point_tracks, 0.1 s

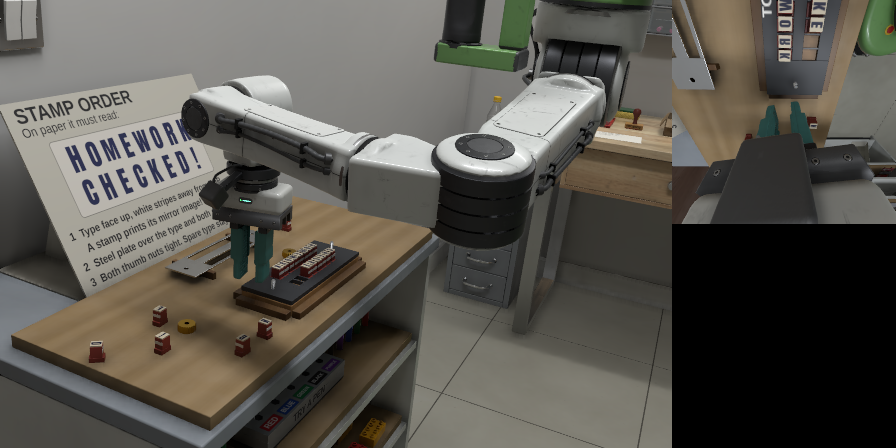R -116 62 957, -6 93 36, 96 16 -24, 21. Base. Camera 487, 7 -93 -35
0: (252.3, 184.9, 0.914)
1: (236.7, 265.6, 0.962)
2: (264.5, 270.8, 0.953)
base: (0.000, 0.000, 0.000)

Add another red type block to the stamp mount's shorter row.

0: (211.8, 193.3, 0.873)
1: (196.3, 278.1, 0.918)
2: (226.4, 282.0, 0.914)
